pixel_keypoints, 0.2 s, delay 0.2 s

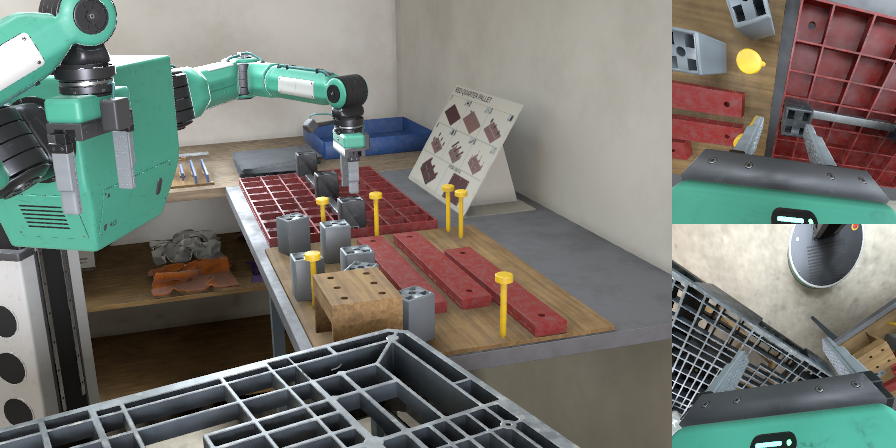R -289 -41 984, 4 95 29, 29 -29 91, 110. L 32 -90 1809, 4 95 29, -23 -28 93, 59. Base. Camera 576, -4 -95 -29

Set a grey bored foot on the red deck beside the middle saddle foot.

R253303500 L512355445509431449519446443 B500500500
